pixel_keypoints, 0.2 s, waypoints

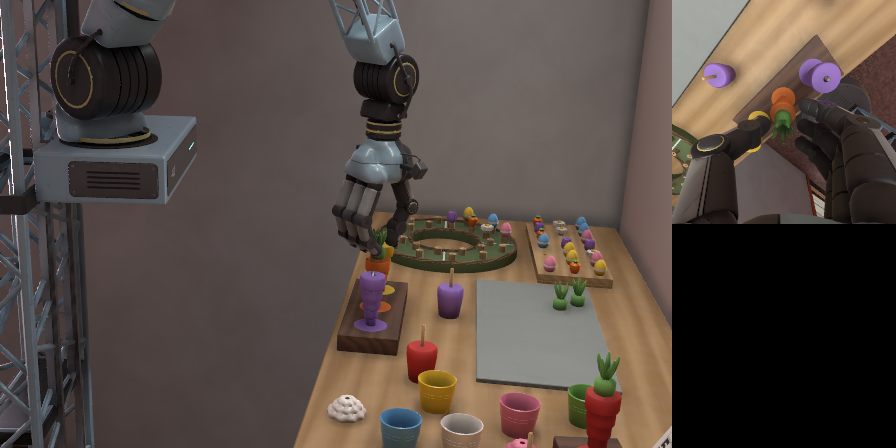R 73 22 1568, -3 96 29, -81 14 -56, 36, tips 0 -30 176, 30 28 178, 0 28 178, -30 28 178. Base. Camera 636, 3 -96 -29

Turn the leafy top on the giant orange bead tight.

R545427502551523500531529504t500505500i500494500m500493500r500494500
